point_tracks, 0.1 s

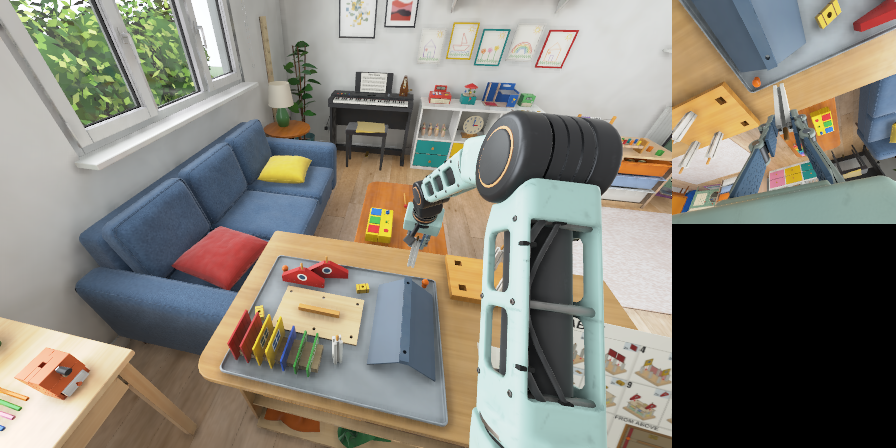R 261 59 867, 14 47 87, -93 -23 28, 23. Base. Camera 809, 0 -77 -63
0: (420.7, 223.7, 0.763)
1: (422.5, 242.9, 0.861)
2: (409.0, 239.6, 0.873)
base: (0.000, 0.000, 0.000)

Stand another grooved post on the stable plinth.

0: (438.0, 219.4, 0.771)
1: (436.0, 238.4, 0.872)
2: (425.1, 236.0, 0.880)
